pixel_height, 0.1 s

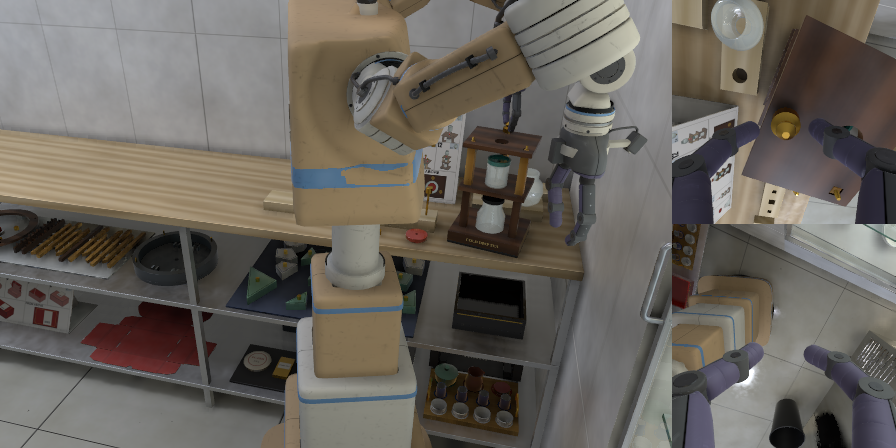R 323 417 727, 0 100 0, 10 0 -99, 33, tips 0 -25 146, 0 24 147. L 448 527 1462, 0 100 0, -3 0 -100, 40, tips 0 29 146, 0 -28 146. Base. Camera 838, 0 49 87, 100 0 0

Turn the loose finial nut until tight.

R563226421500500500501t500499500i500500500 L508122311499498499501t500500500i500500500 B500500500
